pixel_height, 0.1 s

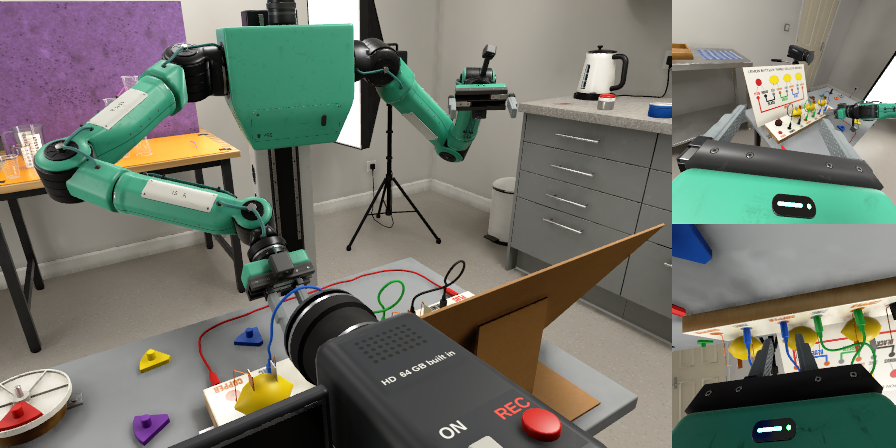R -72 431 620, 40 58 -71, 87 0 49, 32. L 305 168 993, -19 18 -96, -98 2 20, 110. Camera 507, -1 38 92, 100 3 0

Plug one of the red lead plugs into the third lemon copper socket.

R287300101503494502500 L482111339
